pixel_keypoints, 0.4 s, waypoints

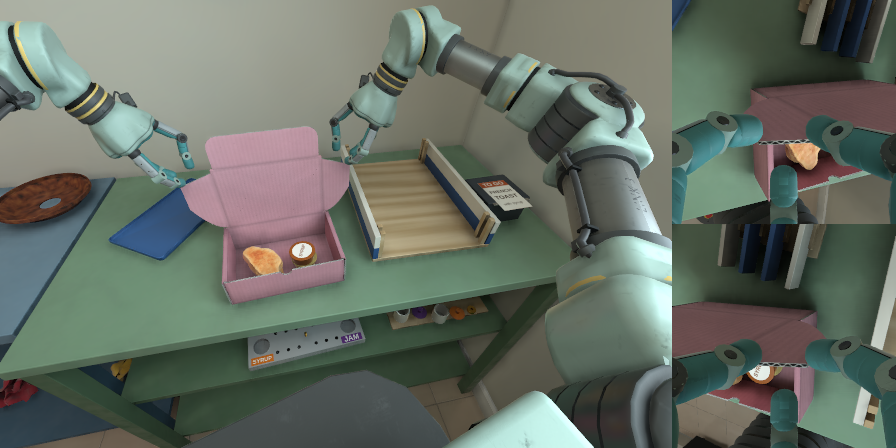R 25 -157 626, -44 63 64, 85 51 9, 31, tips 0 -24 147, 20 12 147, -20 12 147. L -308 -100 562, 36 48 80, 61 -77 19, 31, tips 0 24 147, 21 -12 147, -20 -12 147. Base. Head -25 43. Camera 543, 0 -73 -68

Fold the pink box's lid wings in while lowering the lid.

R531342535492401531514421531t500500500i500501500m500501500 L304379554366425545346457544t500500501i500500500m500500500 B500500500
